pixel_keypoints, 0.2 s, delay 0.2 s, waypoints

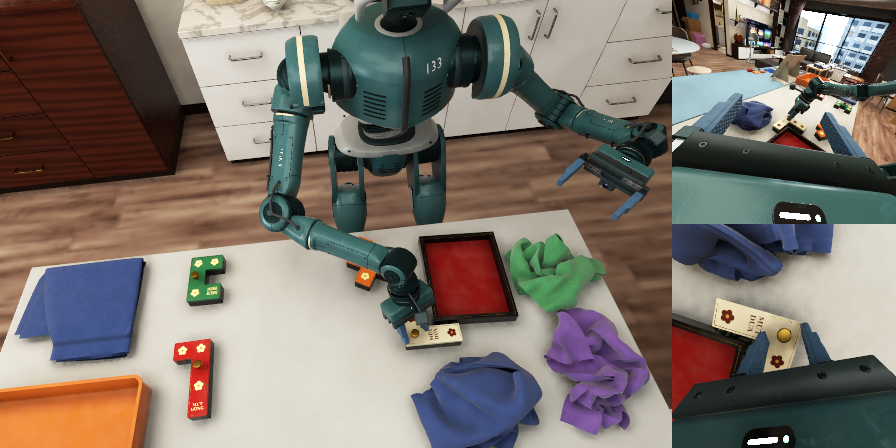R 182 250 1004, 26 78 56, -84 47 -26, 46. L 509 -56 869, -77 58 -27, -63 -60 50, 110. Base. Camera 1785, -6 -58 -81

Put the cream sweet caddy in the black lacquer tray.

R568606500582654495572664505 L786409500 B500500500
